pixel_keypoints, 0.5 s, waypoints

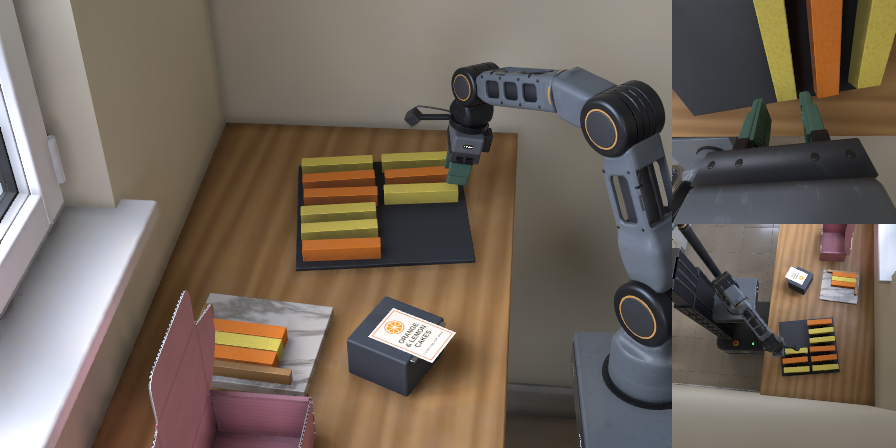R 225 -100 2088, -13 78 61, 1 -61 79, 38. Camera 1292, -6 -79 -61

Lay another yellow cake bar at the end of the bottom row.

R626360510614451510612425510
